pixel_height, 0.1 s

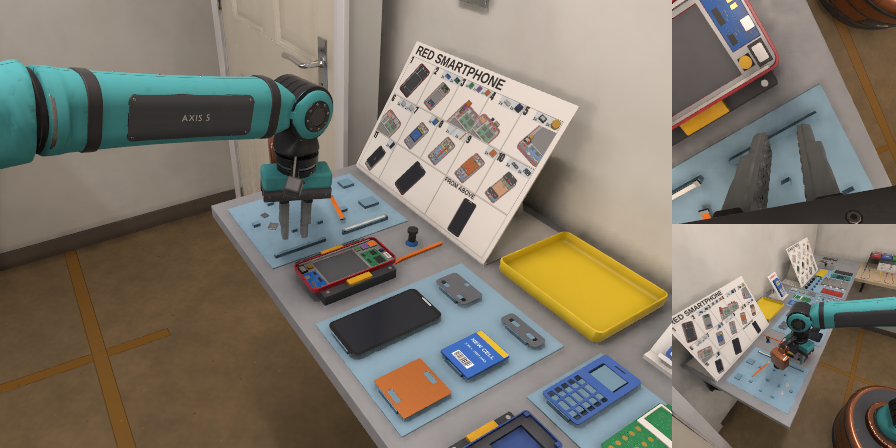R -74 539 762, -7 100 -3, -97 -8 -23, 22. Camera 594, 0 57 82, 100 0 0

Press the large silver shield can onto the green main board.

R281215052501527495500
